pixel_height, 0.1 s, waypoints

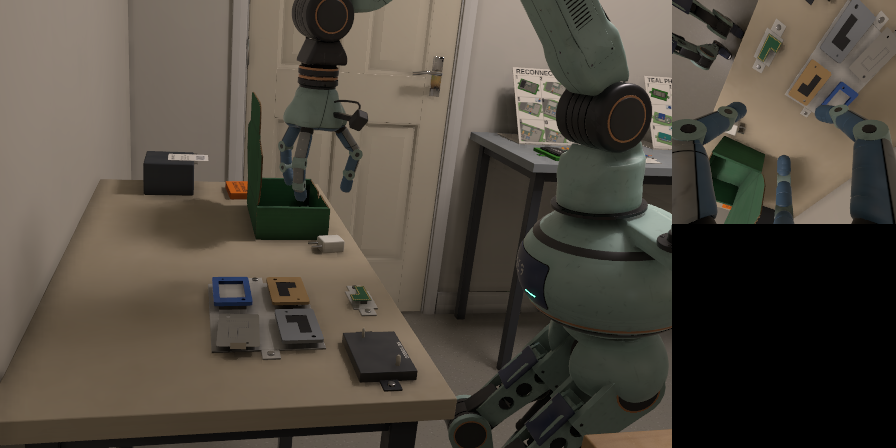R -18 267 988, 0 100 1, -97 0 -25, 84, tips 0 -55 147, 41 24 147, -41 24 147. Camera 439, 3 32 95, 100 -8 0

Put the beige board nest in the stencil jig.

R300213131499543501490t500509500i496498500m504498500
